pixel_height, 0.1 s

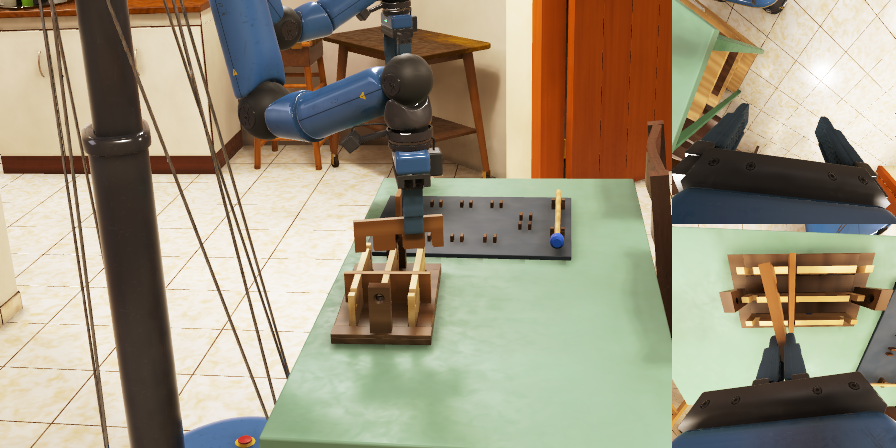R 86 550 1500, 1 100 1, -2 -1 100, 9. L 118 498 2441, 0 100 0, -25 0 97, 94. Base. Camera 705, -2 34 94, 100 6 0

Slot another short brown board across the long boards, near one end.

R399236150499516501491 L397065208 B500500500
